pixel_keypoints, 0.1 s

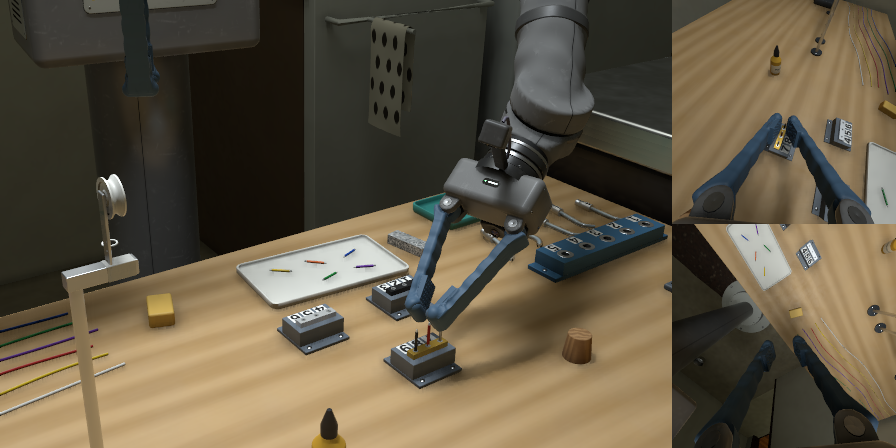R -199 -151 842, -1 91 42, 17 42 -89, 29. L 91 84 802, -53 80 -28, -75 -29 59, 8. Camera 482, 1 -91 -42

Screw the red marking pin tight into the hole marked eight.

R295117500 L639463503577609495607623495
